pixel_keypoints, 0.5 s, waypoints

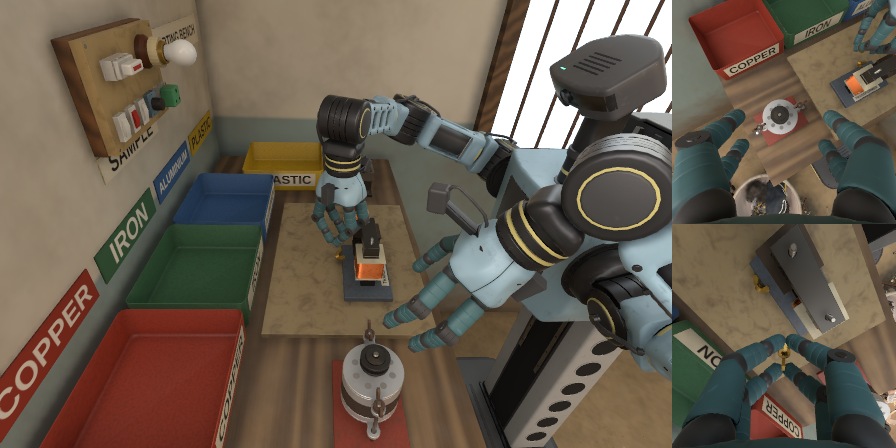R 7 18 685, -3 81 58, 83 34 -43, 0, tips 18 -5 131, 19 10 131, -19 6 131, -19 -9 131. L 98 88 417, -50 53 69, 47 -50 73, 81, tips 19 49 131, 19 -48 131, -19 -48 131, -19 48 131. Base. Camera 564, 4 -81 -58

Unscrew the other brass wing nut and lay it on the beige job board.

R479503591474571581482575584t500508497i500490495m500489495r500512495 L668538500595571503568660496t500501500i500499500m500499500r500501500 B500500500
